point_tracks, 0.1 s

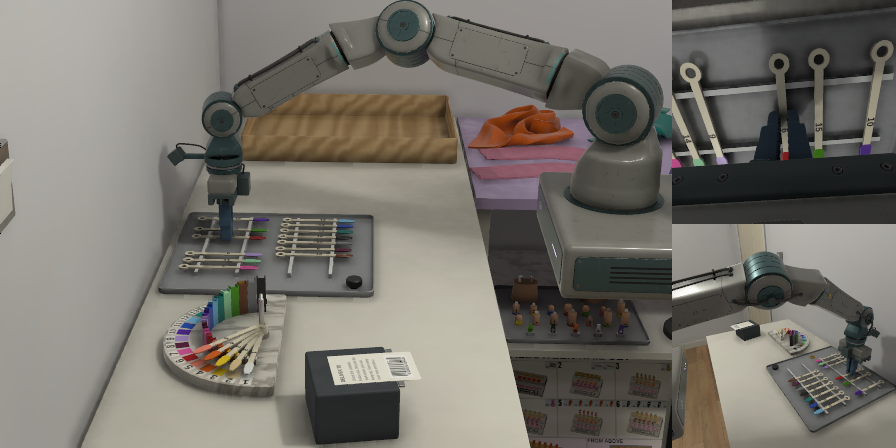R -200 15 2051, 0 93 38, 4 -38 93, 7. Base. Camera 806, 0 -93 -37
0: (223.3, 169.2, 2.006)
1: (224.8, 234.0, 2.038)
2: (226.7, 228.3, 2.064)
base: (0.000, 0.000, 0.000)

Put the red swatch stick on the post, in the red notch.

0: (223.4, 169.2, 2.006)
1: (225.1, 233.2, 2.042)
2: (226.5, 229.0, 2.060)
